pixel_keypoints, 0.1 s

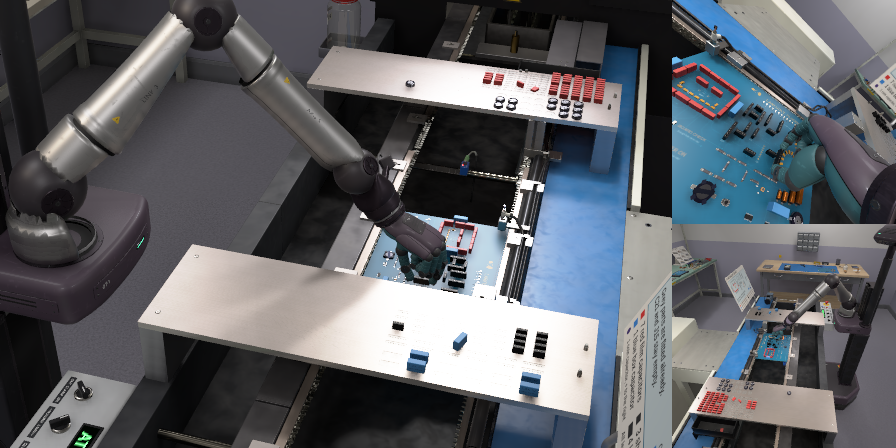R 150 92 1692, 2 83 56, 96 14 -24, 13, tips 15 27 124, 15 67 125, 7 44 66, -10 42 59, -22 41 53. Base. Camera 1196, 1 -82 -57

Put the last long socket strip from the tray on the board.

R586494500579577499589580501t500506498i501494498m500500500r500499501l500500500
